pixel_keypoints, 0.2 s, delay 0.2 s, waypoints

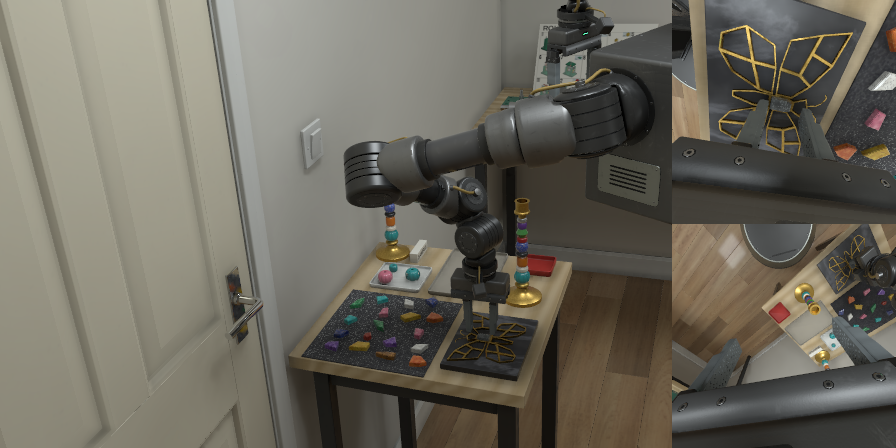R 478 -280 1689, 9 90 42, -78 33 -54, 110. L 299 210 1725, 9 90 42, -92 -8 38, 38. Camera 989, -9 -90 -42

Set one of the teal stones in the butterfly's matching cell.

R736203500754280500714304500 L610552530598625527626627531
